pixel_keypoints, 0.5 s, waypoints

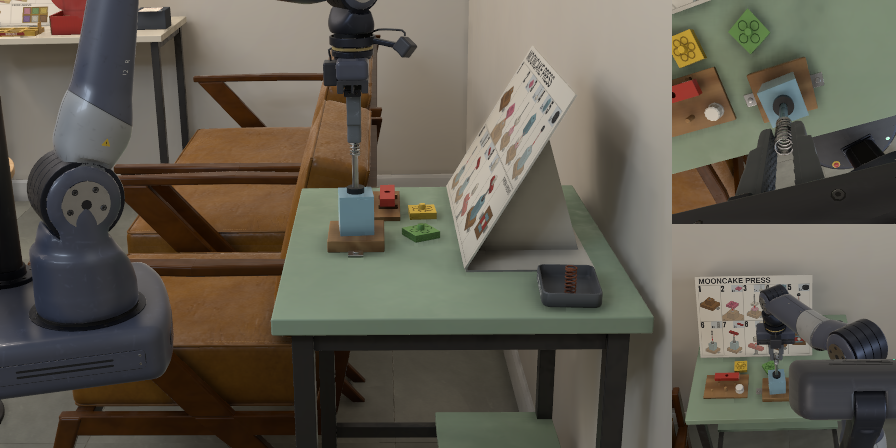R 29 -142 1587, 3 95 32, -4 32 -95, 16. Camera 566, -2 -94 -33

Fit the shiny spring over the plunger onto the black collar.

R516278507517388505517395508
